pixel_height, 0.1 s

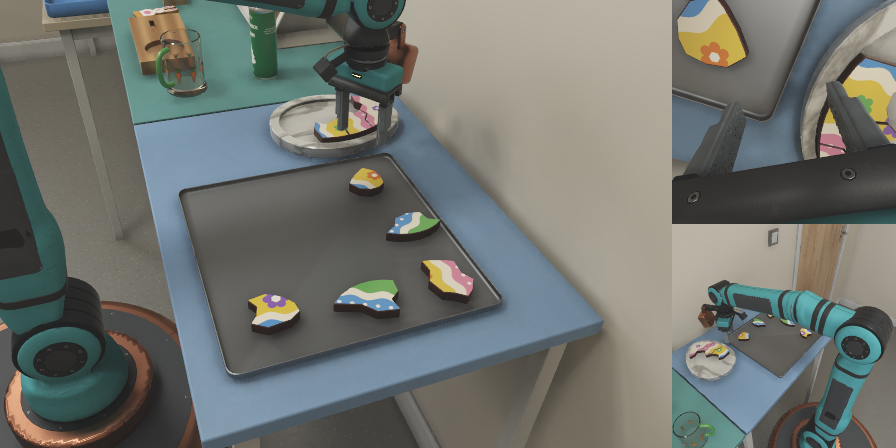R 57 521 883, 0 100 0, -81 0 58, 67. Camera 589, 2 64 77, 100 -3 0

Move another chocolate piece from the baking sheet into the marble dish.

R367158056500480500500
